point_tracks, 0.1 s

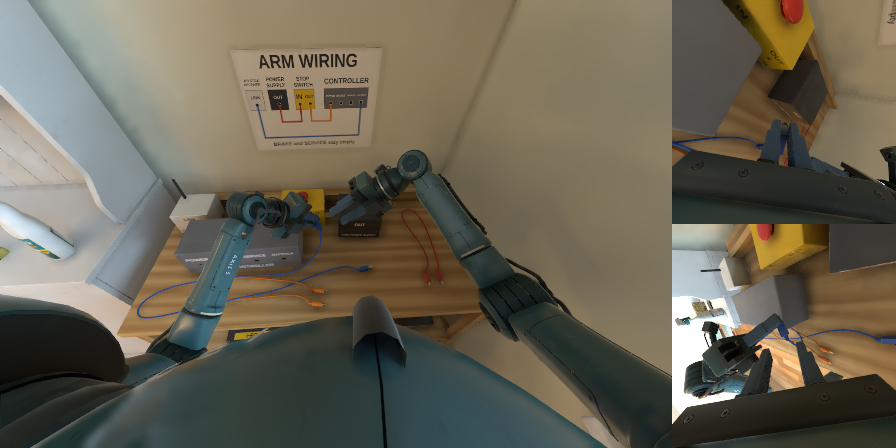R 10 -22 570, -76 47 45, 65 46 61, 34. L -62 -9 617, 54 11 83, 63 -70 -33, 11. Base. Camera 611, 0 -66 -75
0: (378.7, 189.1, 0.515)
1: (331.7, 209.0, 0.553)
2: (345.3, 219.3, 0.587)
10: (279.8, 213.4, 0.518)
11: (315.8, 215.6, 0.612)
12: (309.1, 223.5, 0.622)
base: (0.000, 0.000, 0.000)

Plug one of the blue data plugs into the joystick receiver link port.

0: (370.6, 190.9, 0.521)
1: (325.7, 213.9, 0.555)
2: (339.4, 221.2, 0.593)
10: (279.8, 213.5, 0.518)
11: (314.6, 217.0, 0.614)
12: (310.1, 222.2, 0.621)
